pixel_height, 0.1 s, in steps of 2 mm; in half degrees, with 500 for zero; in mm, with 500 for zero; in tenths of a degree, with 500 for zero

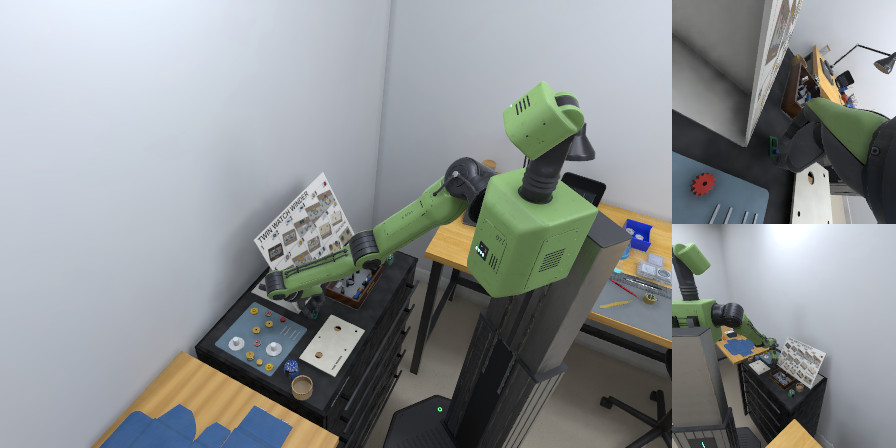R -52 1239 993, 24 95 -17, 62 -1 79, 7, tips 15 31 125, 15 63 125, 7 44 74, -10 41 66. Base. Camera 2147, 1 66 76, 100 -2 0

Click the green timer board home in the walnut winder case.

R313312450499501500499t500500500i500500500m500500500r500500499 B500500500
